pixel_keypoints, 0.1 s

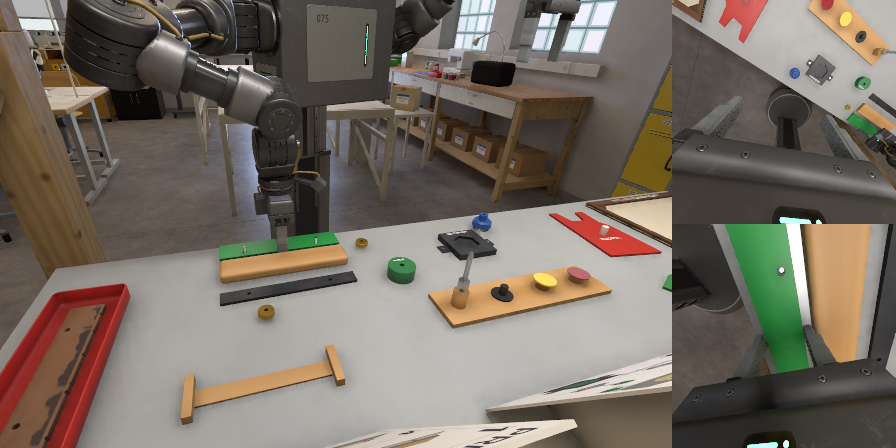R -120 38 734, -3 87 49, 29 47 -83, 53. L 407 -337 685, -3 87 49, -81 26 -52, 110. Camera 414, 3 -87 -49

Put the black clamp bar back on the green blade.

R439438489441504490446530489 L722143500684248500717247500
